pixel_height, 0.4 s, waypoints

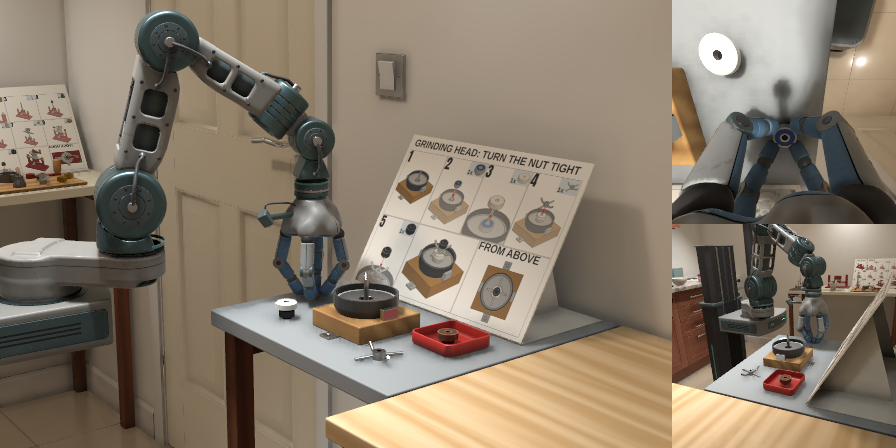R -41 500 1692, 0 100 0, 14 0 99, 27, tips 0 -22 158, 24 0 158, 0 24 158, -22 0 158. Base. Camera 523, 0 22 97, 100 0 0

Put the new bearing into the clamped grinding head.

R312282027500500500486t500507497i491500497m500488495r507500497 B500500500
